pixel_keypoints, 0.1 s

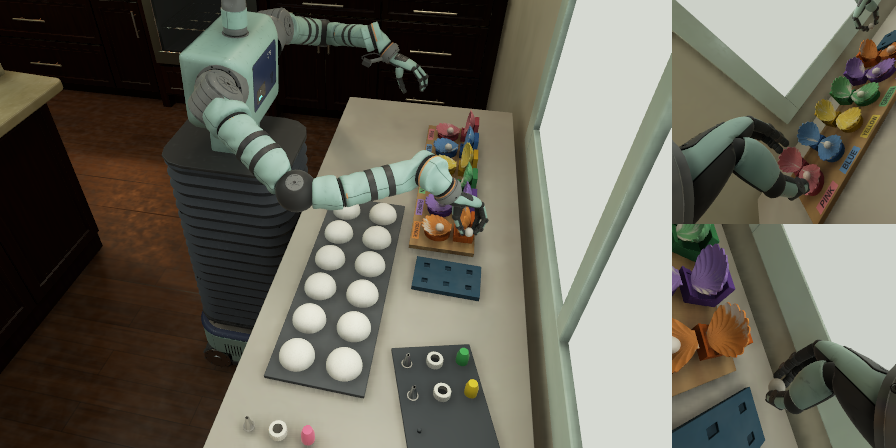R 315 13 1238, 13 87 47, 98 -19 8, 15, tips 13 24 104, 18 52 105, 3 51 106. L 241 -423 1634, 31 81 50, -81 -4 58, 48, tips 13 -9 105, 18 -70 105, 3 -69 106. Base. Camera 1811, -1 -75 -66

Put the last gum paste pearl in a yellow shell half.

R626407531624477529632474529t500505499i500498499m500498499 L566246495567302493584299497t500500500i500500500m500500500 B500500500
